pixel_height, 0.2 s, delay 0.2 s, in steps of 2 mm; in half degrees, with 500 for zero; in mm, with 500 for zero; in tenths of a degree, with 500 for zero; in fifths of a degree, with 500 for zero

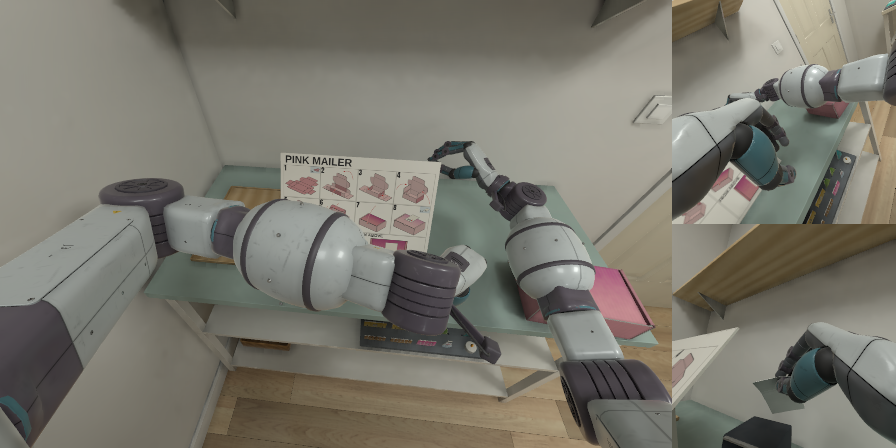R 295 485 707, -76 41 51, -3 -80 60, 0, tips 21 49 152, 30 64 154, 6 69 154. L 226 497 281, 15 98 16, -66 21 -72, 37, tips 22 -29 153, 30 -87 154, 6 -87 154. Base. Head 6 47. Camera 1484, 0 73 68, 100 0 0

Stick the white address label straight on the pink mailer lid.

R434161499500500500500t501508498i499494498m500499500 L450291493500500500501t500500500i500501500m501500500 B500443500
